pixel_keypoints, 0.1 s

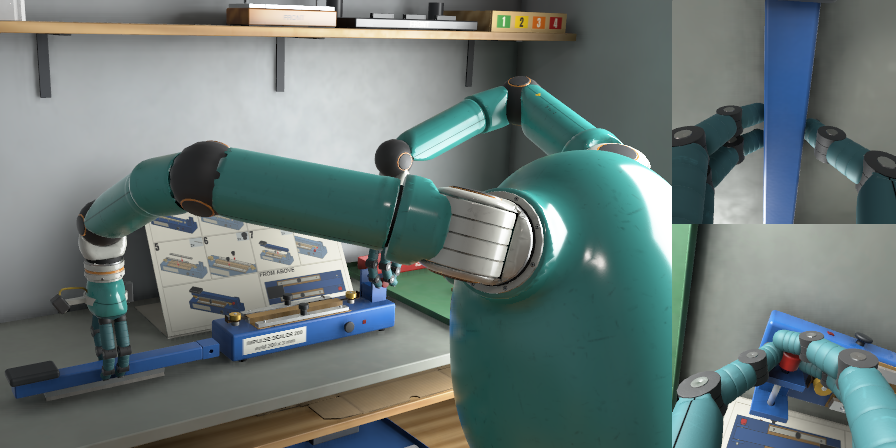R 101 106 1535, -3 97 25, -57 19 -80, 1, tips 0 -9 145, 12 0 143, -12 18 147. L -363 224 1273, -3 97 24, -54 -22 81, 25, tips 0 21 145, 12 -20 147, -12 -20 147. Base. Camera 578, 2 -97 -24

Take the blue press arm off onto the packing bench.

R554490500553578498549581501t500510496i500497499m500485494 L270607501270707496277718506t500485494i500511496m500511496 B500500500
